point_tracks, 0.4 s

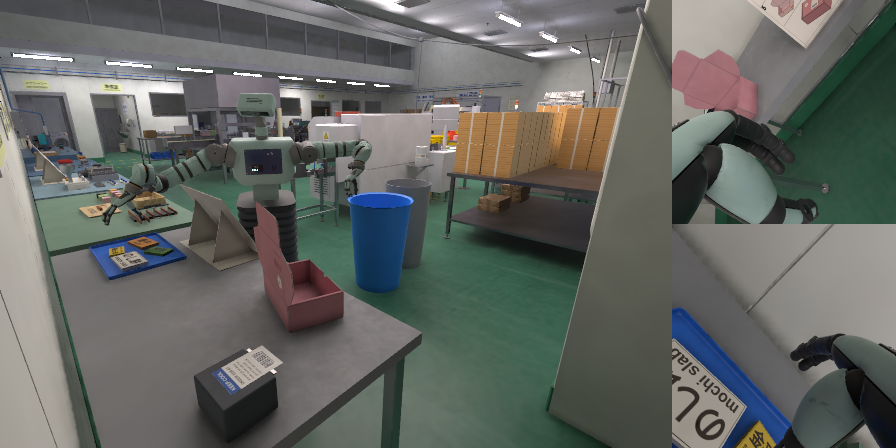R -831 -12 1299, -1 96 29, -69 21 -70, 81, tips 13 -20 98, 18 99 98, 3 99 100. L 78 -142 1549, 15 97 20, 61 -25 75, 34, tips 13 -16 104, 18 -63 105, 3 -62 105. Base. Camera 545, -1 -95 -31
0: (118.2, 190.0, 1.264)
1: (137.9, 217.6, 1.334)
2: (108.9, 222.7, 1.264)
3: (0.013, -0.020, 0.098)
4: (0.018, 0.099, 0.098)
5: (0.003, 0.099, 0.100)
10: (348.2, 167.2, 1.524)
11: (355.0, 191.8, 1.569)
12: (348.4, 193.9, 1.528)
13: (0.013, -0.016, 0.104)
14: (0.018, -0.063, 0.105)
15: (0.003, -0.062, 0.105)
base: (0.000, 0.000, 0.000)

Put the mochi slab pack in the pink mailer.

0: (118.3, 191.9, 1.263)
1: (138.0, 219.3, 1.334)
2: (109.0, 224.6, 1.264)
3: (0.012, -0.020, 0.098)
4: (0.018, 0.098, 0.099)
5: (0.004, 0.099, 0.100)
10: (348.0, 167.1, 1.524)
11: (354.9, 191.7, 1.569)
12: (348.2, 193.8, 1.529)
14: (0.018, -0.062, 0.105)
